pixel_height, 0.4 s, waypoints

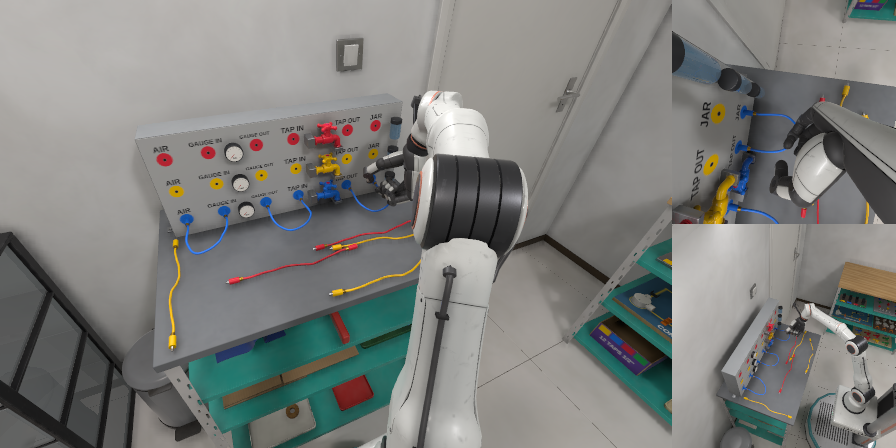R 98 479 769, -80 56 21, 60 79 15, 12, tips 25 43 154, 25 91 156, 9 62 105, -14 57 94, -31 55 84. Base. Head -23 38. Camera 586, 0 62 78, 100 0 0

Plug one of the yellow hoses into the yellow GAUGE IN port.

R372187115499499500501t500500500i500500500m500500500r500500499l501500500 B500500500 E503501
